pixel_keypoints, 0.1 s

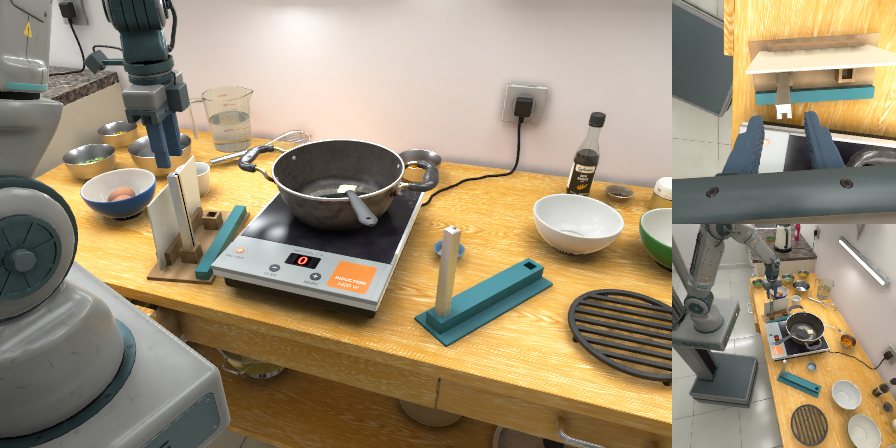R -269 -112 798, 2 84 54, 12 -54 83, 36. Base. Camera 552, -3 -84 -55

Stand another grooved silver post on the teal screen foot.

R318290504 B500500500
